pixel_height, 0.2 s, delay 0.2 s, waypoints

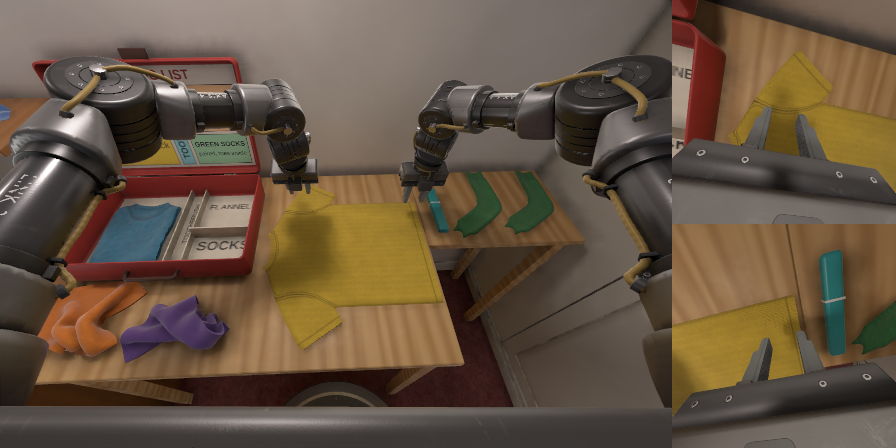R 221 549 525, 0 100 8, 100 0 3, 35. L -100 520 530, -1 95 32, 100 0 4, 35. Base. Head 0 52. Camera 627, 0 79 62, 100 0 0

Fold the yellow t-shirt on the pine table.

R411196064503499500500 L305183091502500500499 B501500500
